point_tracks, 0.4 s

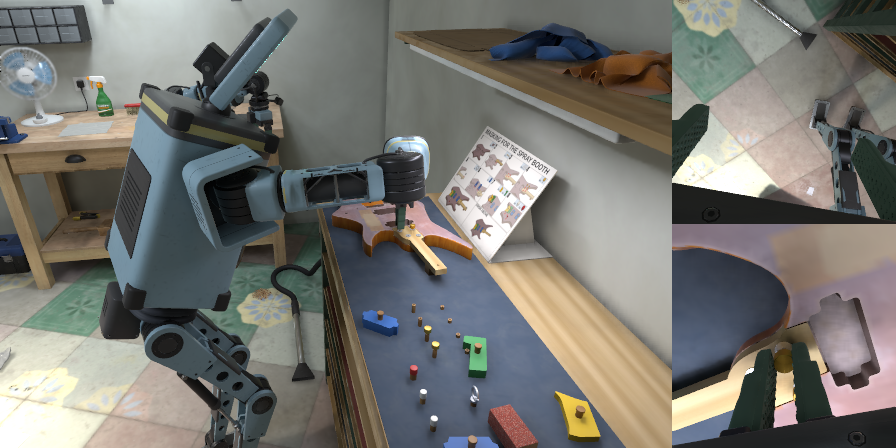R 184 -3 1365, 2 89 46, -9 -46 88, 14. L -262 -293 1701, 3 88 47, 50 39 -77, 110. Base. Camera 711, -2 -89 -46
0: (400.7, 183.7, 1.310)
1: (400.2, 224.9, 1.350)
2: (397.8, 219.4, 1.380)
10: (258.8, 108.0, 1.645)
11: (269.2, 146.2, 1.650)
12: (255.5, 136.8, 1.751)
base: (0.000, 0.000, 0.000)

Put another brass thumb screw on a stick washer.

0: (400.5, 185.8, 1.312)
1: (399.6, 225.7, 1.359)
2: (398.2, 222.5, 1.377)
